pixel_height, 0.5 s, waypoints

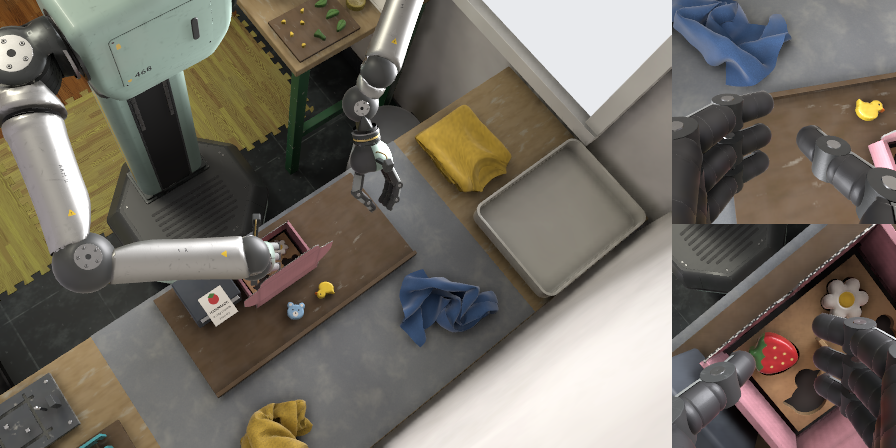R -41 1390 422, -1 94 33, 100 -1 5, 38, tips 0 -28 145, 23 27 147, 0 27 146, -23 28 147. L 235 1272 523, 27 69 -67, -93 0 -38, 16, tips 0 18 145, 23 -16 147, 0 -16 146, -23 -17 147. Base. Camera 1484, 10 93 34, 99 -11 0

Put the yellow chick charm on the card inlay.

R255254095498500499506t500496500i500504500m500504500r500503500 L378201212500500500501t500500500i500500500m500500500r500499499 B500500500
